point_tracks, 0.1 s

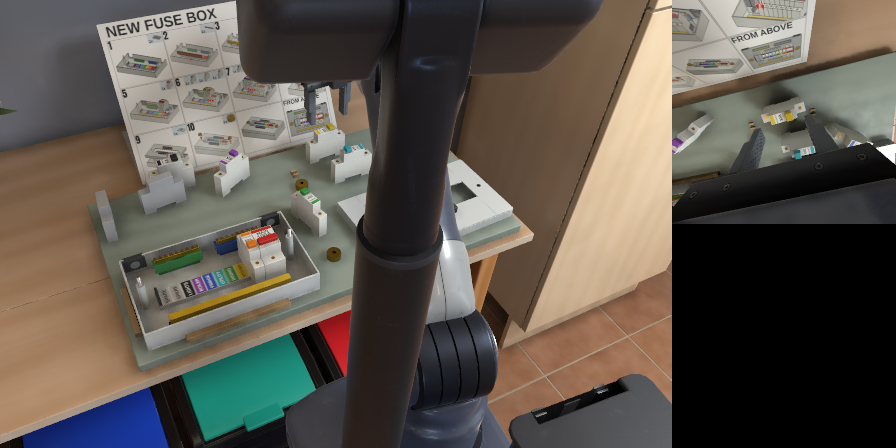R -16 -213 1193, -3 72 70, 87 -33 37, 59. Camera 806, 3 -72 -70
0: (327.5, 54.2, 1.110)
1: (307.9, 116.7, 1.179)
2: (344.3, 105.8, 1.208)

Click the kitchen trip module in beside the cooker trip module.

0: (327.2, 58.8, 1.116)
1: (307.9, 120.7, 1.185)
2: (344.0, 109.6, 1.215)
